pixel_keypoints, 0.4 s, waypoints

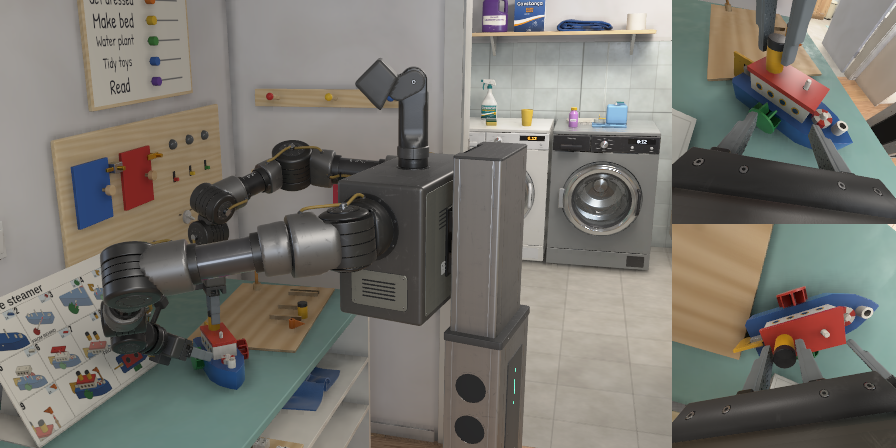R -295 223 1792, 2 97 26, 36 23 -90, 32. L -327 295 1713, 52 33 79, 80 14 -59, 72. Base. Camera 792, -2 -97 -26

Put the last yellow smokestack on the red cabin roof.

R375560499376624502381637497 L322673500 B500500500
